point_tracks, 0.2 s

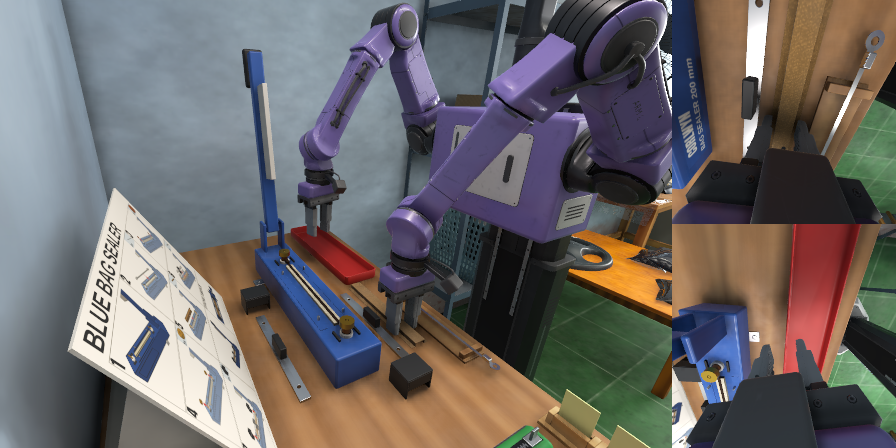R -44 11 856, -3 93 38, 72 -24 66, 34. L 128 192 655, -3 93 37, 87 -16 46, 34. Base. Camera 1231, 3 -93 -37
0: (318.0, 181.4, 0.811)
1: (309.4, 230.2, 0.839)
2: (325.3, 224.8, 0.874)
10: (407.5, 267.4, 0.611)
11: (411.4, 317.7, 0.668)
12: (389.8, 325.8, 0.643)
base: (0.000, 0.000, 0.000)

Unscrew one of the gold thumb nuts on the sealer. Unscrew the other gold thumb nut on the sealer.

0: (318.4, 181.7, 0.807)
1: (309.4, 230.4, 0.836)
2: (326.2, 225.4, 0.869)
10: (407.9, 263.8, 0.607)
11: (411.9, 314.7, 0.664)
12: (390.0, 322.6, 0.640)
